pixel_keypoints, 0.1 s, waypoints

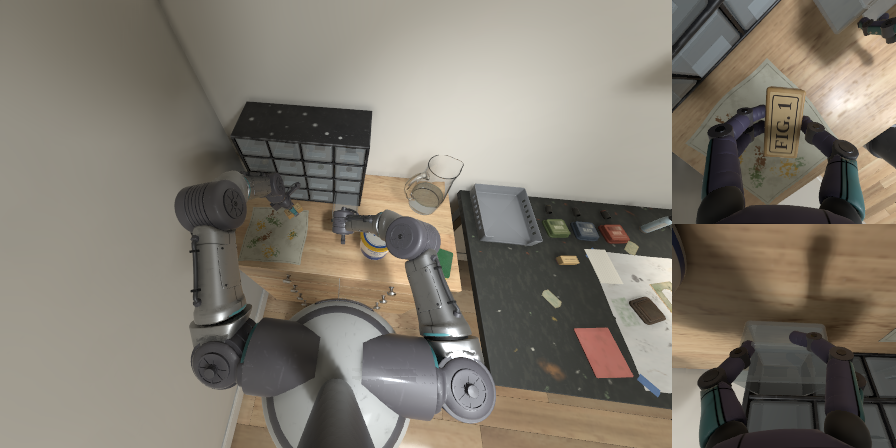R 30 -6 811, 5 -1 100, -100 3 5, 39, tips 0 -30 96, 8 10 94, -8 32 97. L -140 -46 759, 21 32 93, 62 69 -37, 23, tips 0 17 95, 8 -18 96, -8 -18 96. Camera 1559, 0 -47 -88

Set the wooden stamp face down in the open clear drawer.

R506499483513504486501504484t500524494i500495498m500474495 L441454500460482504454473496t500486495i500510497m500510497
